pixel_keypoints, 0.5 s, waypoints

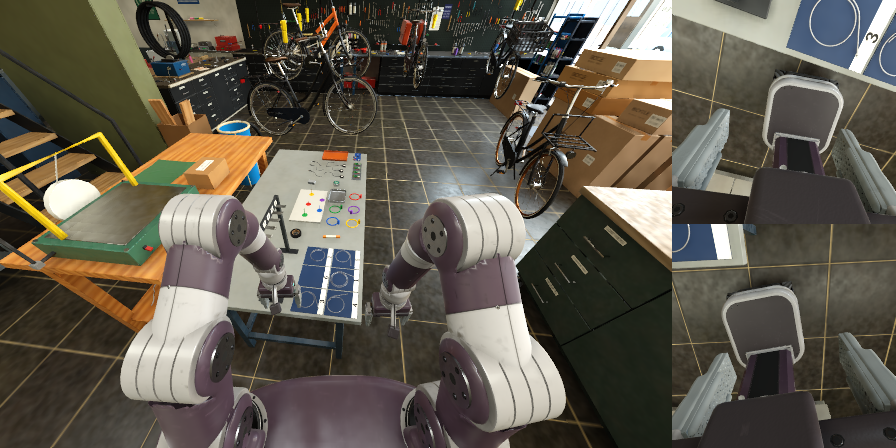R 148 289 677, 0 73 69, 100 -2 2, 94. L -173 255 727, 0 73 69, 100 -2 2, 94. Base. Camera 856, 0 -73 -69

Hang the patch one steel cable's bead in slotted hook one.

R554612500529642500566640500 L439585500464615500429616500 B513370662
